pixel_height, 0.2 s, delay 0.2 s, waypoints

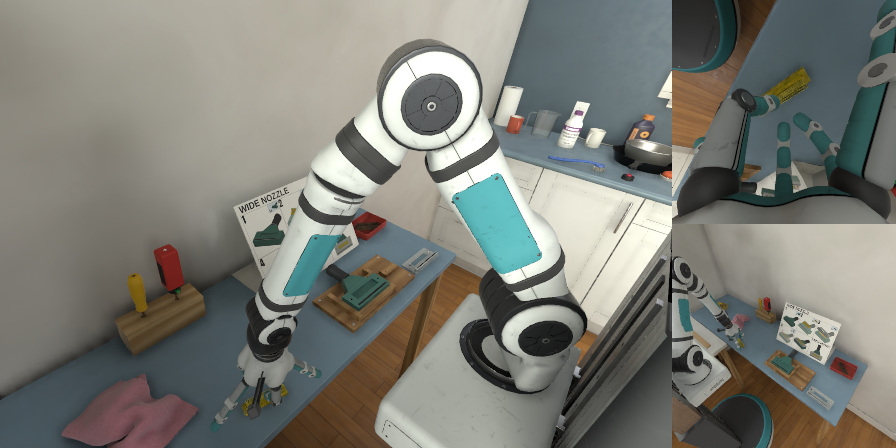R -97 692 452, -10 98 16, -53 -19 82, 26, tips 0 -21 147, 112 -37 129, 12 16 147, -13 17 147, -109 -35 133. Base. Camera 753, 4 53 85, 100 -8 0

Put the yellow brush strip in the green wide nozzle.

R264383061500500500499i500500500m500500500r500500499l497499497 B501500500
